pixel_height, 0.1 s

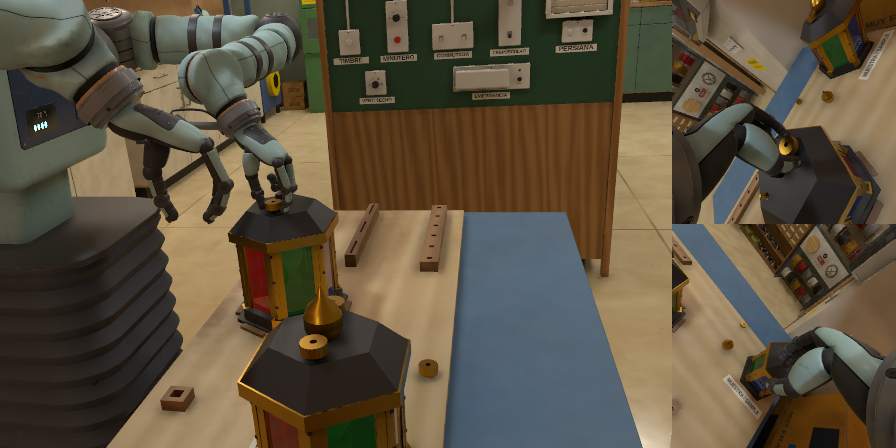R -162 203 610, 0 100 0, 100 0 -6, 28, tips 13 19 104, 18 59 105, 3 59 105. L -113 290 869, 0 100 0, -85 0 53, 18, tips 10 -19 104, 14 -60 106, 6 -38 62. Base. Camera 491, -3 35 94, 100 8 0

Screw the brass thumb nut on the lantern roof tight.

R190209289500500500499t500500500i501500500m500500500 L272203202500500500488t503491499i499509498m500500500 B500500500
